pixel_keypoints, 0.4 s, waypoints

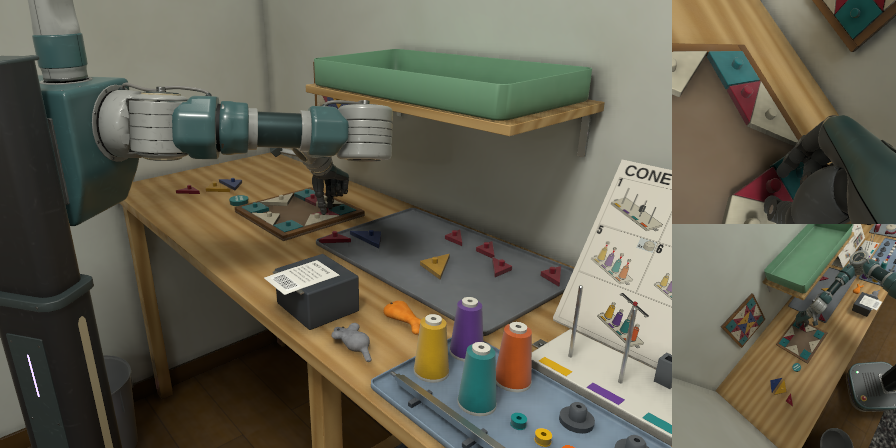R -24 -44 1467, 4 92 39, 39 -38 84, 11, tips 15 29 124, 15 65 125, 7 45 65, -10 40 59, -22 41 54. Base. Camera 558, -3 -92 -39

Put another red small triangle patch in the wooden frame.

R488395491486467489492459494t500500500i500500500m500499508r500500504l501498506 B500500500
